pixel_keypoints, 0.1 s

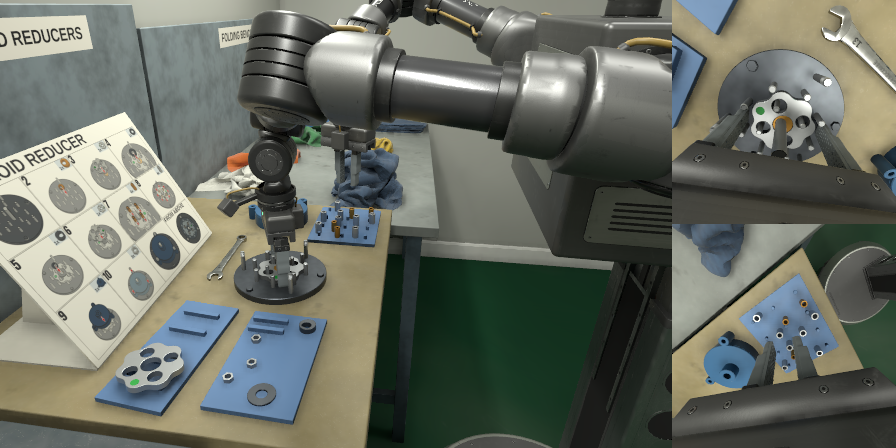R 26 -101 1022, 0 90 43, 86 22 -46, 25. L -103 76 843, 0 90 43, -24 -42 88, 93. Base. Camera 1306, 0 -90 -43

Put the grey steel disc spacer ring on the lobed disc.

R511351500 L440467498439536501448583495 B500500500
